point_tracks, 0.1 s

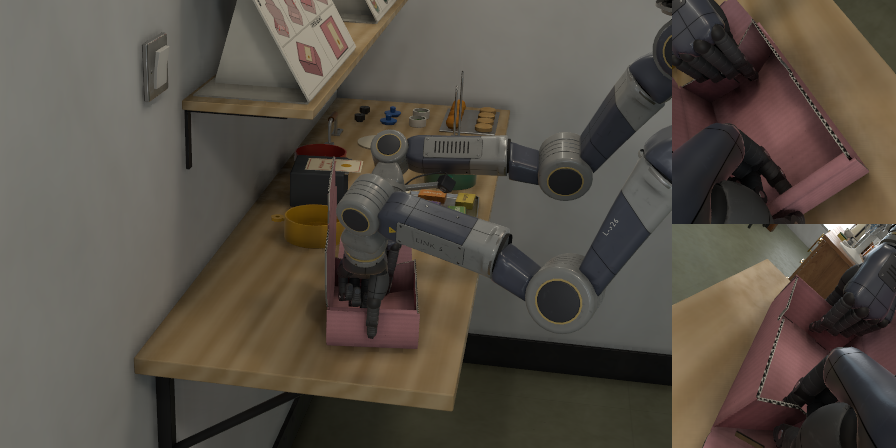R 83 104 1895, -8 97 23, -9 22 -97, 0, tips 11 46 122, 17 54 125, 6 45 63, -8 29 73, -19 33 69. L 55 158 1717, -4 98 17, -4 17 -98, 4, tips 15 -33 123, 16 -61 124, 6 -44 70, -10 -41 62, -22 -40 56. Base. Camera 799, 2 -93 -36
0: (390.8, 215.8, 1.868)
1: (384.6, 283.1, 1.905)
2: (383.9, 286.3, 1.886)
3: (0.011, 0.046, 0.122)
4: (0.017, 0.054, 0.125)
5: (0.006, 0.045, 0.063)
6: (-0.008, 0.029, 0.073)
7: (-0.019, 0.033, 0.069)
10: (374.1, 249.2, 1.696)
11: (370.7, 328.0, 1.705)
12: (370.9, 323.9, 1.729)
13: (0.015, -0.033, 0.123)
14: (0.016, -0.061, 0.124)
15: (0.006, -0.044, 0.070)
16: (-0.010, -0.041, 0.062)
17: (-0.022, -0.040, 0.056)
base: (0.000, 0.000, 0.000)

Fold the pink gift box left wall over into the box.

0: (390.6, 221.0, 1.871)
1: (385.1, 288.0, 1.909)
2: (384.5, 291.3, 1.889)
3: (0.021, 0.080, 0.100)
4: (0.024, 0.018, 0.102)
7: (-0.018, 0.033, 0.069)
10: (373.4, 250.4, 1.697)
11: (370.4, 328.8, 1.708)
12: (370.5, 325.3, 1.728)
13: (0.016, -0.050, 0.118)
14: (0.017, -0.053, 0.122)
15: (0.006, -0.043, 0.070)
16: (-0.010, -0.041, 0.061)
17: (-0.021, -0.040, 0.056)
